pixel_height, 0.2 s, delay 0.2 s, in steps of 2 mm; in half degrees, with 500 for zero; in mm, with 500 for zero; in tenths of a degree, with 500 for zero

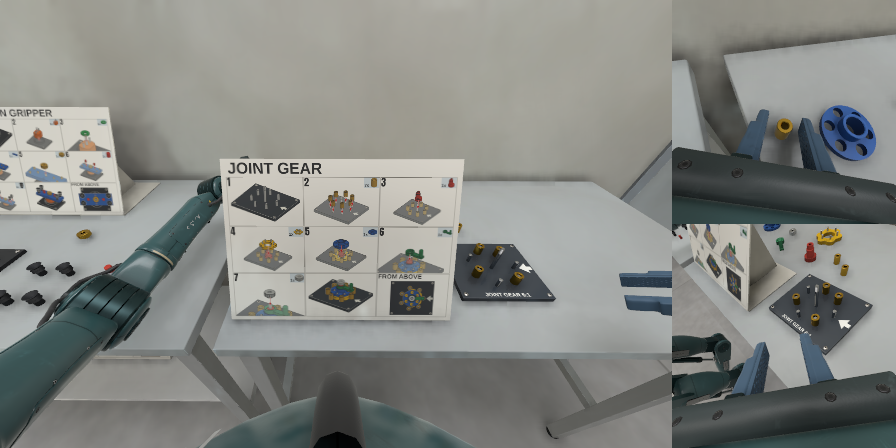R 439 303 211, -67 58 47, 57 0 82, 38. L -185 419 627, 45 56 69, 84 0 -54, 36. Base. Camera 1295, 0 64 77, 100 0 0

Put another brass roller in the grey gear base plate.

R634290496 L276198437500500500464 B500500500
